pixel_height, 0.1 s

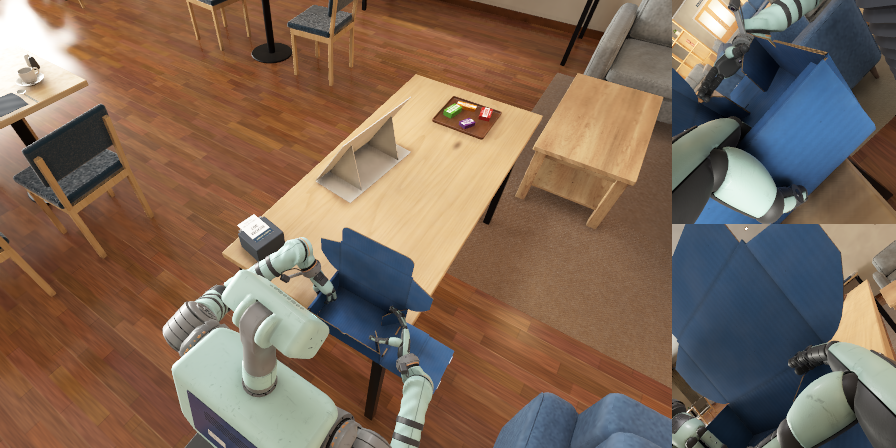R 128 1110 570, -81 0 58, 58 -9 81, 81, tips 20 -14 101, 18 96 100, 6 97 101. L -41 1172 687, 3 100 -2, -83 4 55, 4, tips 13 -28 103, 18 -45 105, 4 -45 103. Base. Camera 1195, 0 76 65, 100 1 0

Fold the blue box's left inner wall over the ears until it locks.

R381323081500500500500t492497498m498500500 L324301007500500501496t501490497i499508497m500502499 B500500500
